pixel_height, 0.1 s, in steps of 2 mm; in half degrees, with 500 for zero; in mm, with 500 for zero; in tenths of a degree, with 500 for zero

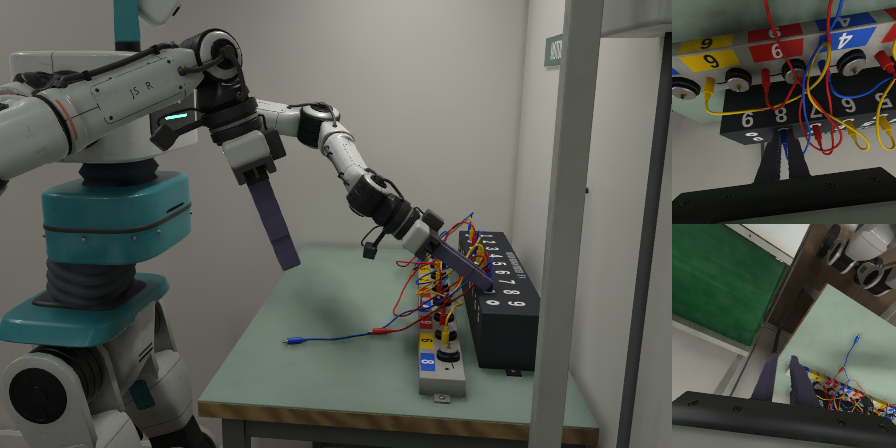R -62 221 778, 34 94 8, -22 0 97, 22. L 267 352 1077, 81 58 -10, 12 0 99, 11. Base. Camera 1251, 0 22 97, 100 -1 0

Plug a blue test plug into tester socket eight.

R287255515500500500500 L481284446501500505489 B500500500
